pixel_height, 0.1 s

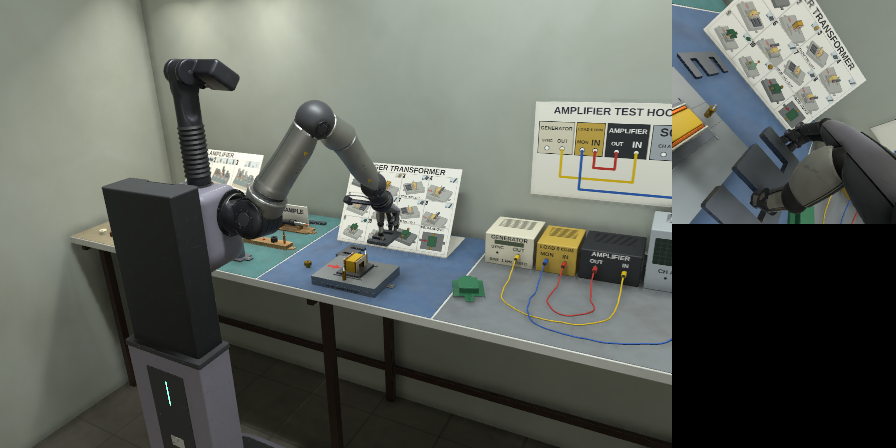R 112 599 1513, 0 100 -1, 52 1 86, 59, tips 12 5 104, 20 76 105, 5 76 105, -8 36 47. Base. Camera 766, -2 35 94, 100 6 0

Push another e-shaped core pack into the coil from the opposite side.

R386232168500500500485t501521498i500489500m500489499r500500500 B502529500
